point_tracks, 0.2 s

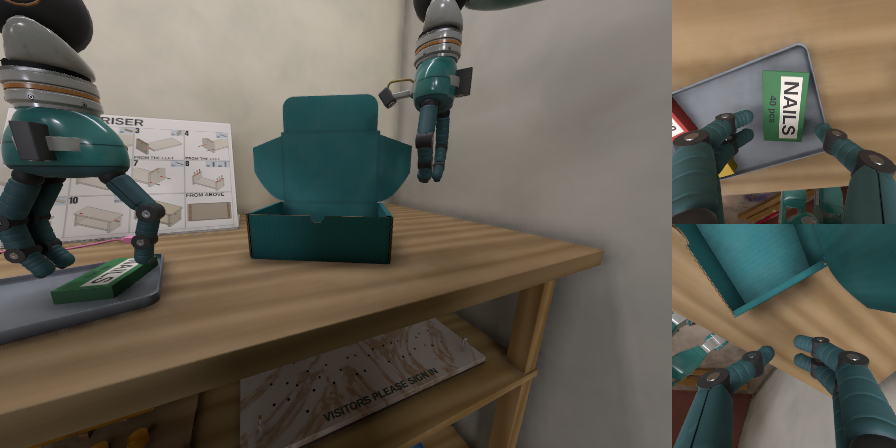R 144 -82 349, 1 97 23, 51 -20 84, 21, tips 0 -19 145, 12 19 147, -12 18 146. L -267 35 253, -1 97 24, 97 -5 22, 67, tips 0 43 145, 12 -41 146, -12 -42 147. Base. Head -3 13. Camera 136, 0 -97 -23
0: (433.6, 84.6, 0.322)
1: (424.8, 170.4, 0.332)
2: (429.0, 170.3, 0.367)
3: (0.000, -0.019, 0.145)
4: (0.012, 0.019, 0.147)
5: (-0.012, 0.018, 0.146)
10: (68.0, 141.5, 0.224)
11: (143.1, 251.1, 0.262)
12: (49.4, 257.3, 0.243)
13: (0.000, 0.043, 0.145)
14: (0.012, -0.041, 0.146)
15: (-0.012, -0.042, 0.147)
base: (0.000, 0.000, 0.000)
head: (-0.047, 0.229)

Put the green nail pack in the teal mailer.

0: (433.6, 84.9, 0.322)
1: (424.8, 170.6, 0.332)
2: (429.0, 170.4, 0.367)
3: (0.000, -0.020, 0.145)
4: (0.012, 0.018, 0.147)
10: (70.0, 148.7, 0.226)
11: (140.7, 256.5, 0.264)
12: (55.2, 262.5, 0.246)
13: (0.000, 0.040, 0.145)
14: (0.012, -0.039, 0.146)
15: (-0.012, -0.039, 0.147)
